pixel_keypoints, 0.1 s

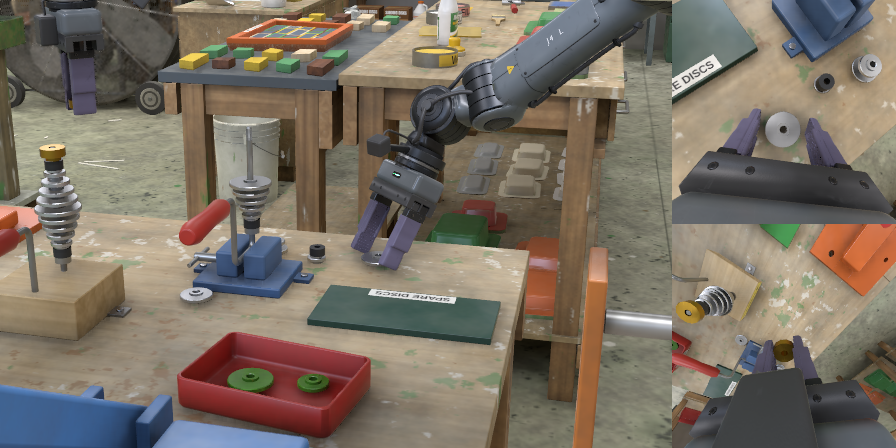R -333 -159 1310, 0 94 33, -47 -29 83, 27. L 56 38 1396, -43 90 5, -50 -28 82, 63. Base. Camera 513, 0 -94 -33

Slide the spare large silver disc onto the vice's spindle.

R238178500247320509244315491 L576423500531532489548547511 B500500500
